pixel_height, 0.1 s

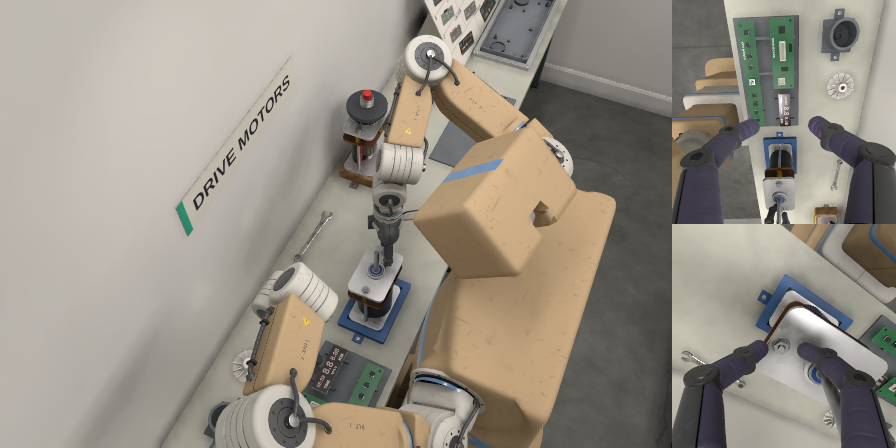R 66 1207 736, 0 100 0, 7 0 -100, 27, tips 0 -23 146, 0 20 146. L -112 1072 429, 0 100 0, -90 0 44, 46, tips 0 31 146, 0 -31 146. Base. Camera 1388, -3 83 56, 100 4 0

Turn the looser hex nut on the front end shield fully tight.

R384249184500499500499t500502500i500500500 L294359316500500500501i500500500 B500500500
